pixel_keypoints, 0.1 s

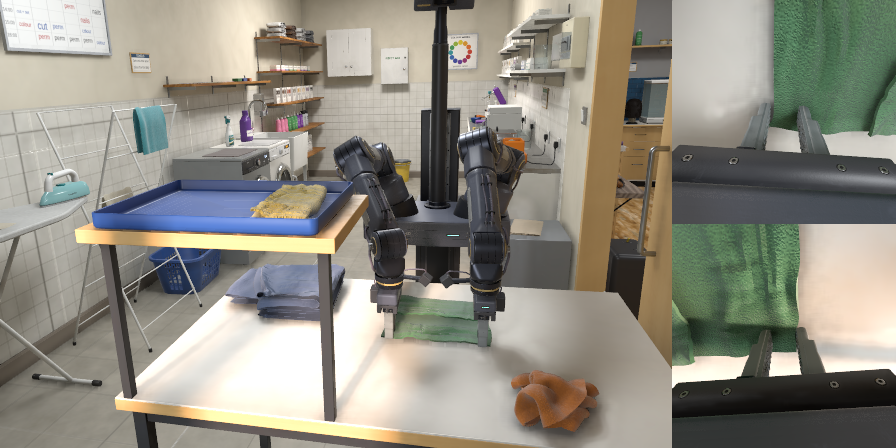R 132 258 1305, 4 95 32, -22 32 -92, 26. L 343 266 1253, 4 95 31, 22 -31 92, 29. Base. Camera 1415, -3 -96 -27

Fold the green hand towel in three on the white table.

R552591500555650503552666498 L647600501644660504644678498 B500500500
